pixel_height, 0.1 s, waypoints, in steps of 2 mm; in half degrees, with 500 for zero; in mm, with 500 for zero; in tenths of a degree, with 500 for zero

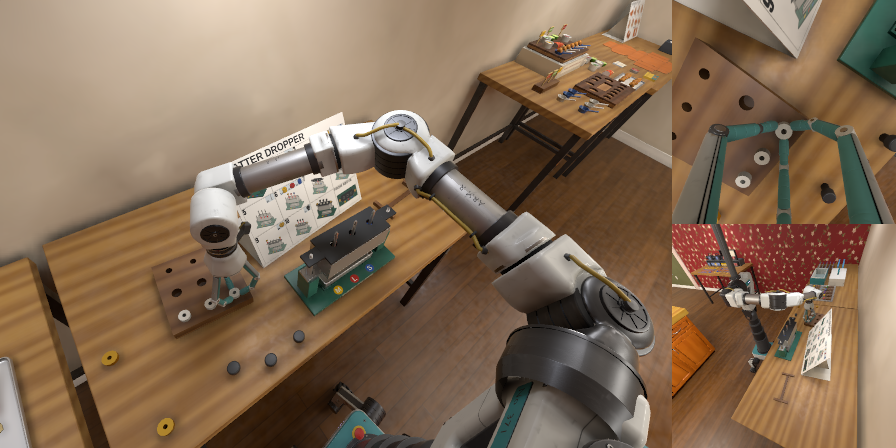R -157 727 337, 0 100 -1, 63 0 -78, 21, tips 0 -17 198, 14 9 198, -15 9 198. Base. Camera 1627, 11 78 62, 99 -13 0

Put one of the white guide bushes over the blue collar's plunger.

R233287460500500499485t500507498i492495497m509495497 B500500500
